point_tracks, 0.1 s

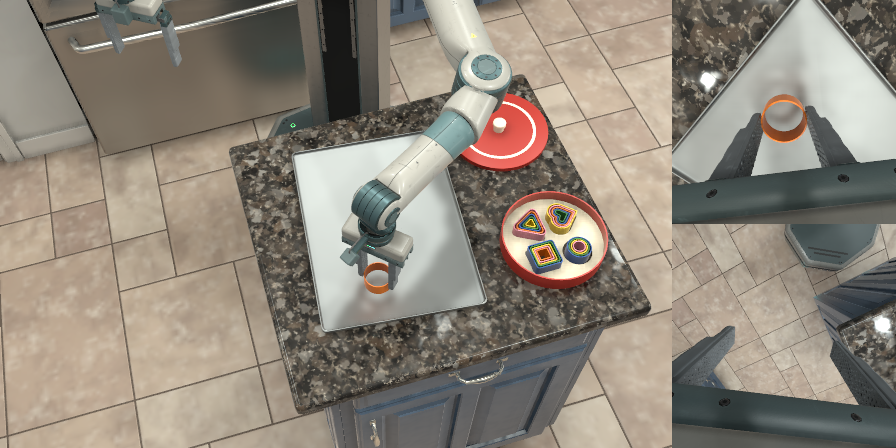R -407 -370 1738, 6 53 84, 94 25 -22, 128. L 85 104 1629, 5 53 85, -87 -38 30, 57. Base. Camera 1481, -6 -53 -84
0: (131.3, 9.4, 1.637)
1: (116.2, 44.5, 1.755)
2: (177.2, 58.5, 1.722)
10: (376.4, 244.4, 1.527)
11: (360.2, 266.8, 1.640)
12: (394.0, 282.1, 1.617)
base: (0.000, 0.000, 0.000)

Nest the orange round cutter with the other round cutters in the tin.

0: (131.3, 9.3, 1.637)
1: (116.2, 44.4, 1.755)
2: (177.1, 58.4, 1.722)
10: (382.0, 233.6, 1.498)
11: (366.2, 257.6, 1.611)
12: (398.7, 272.1, 1.589)
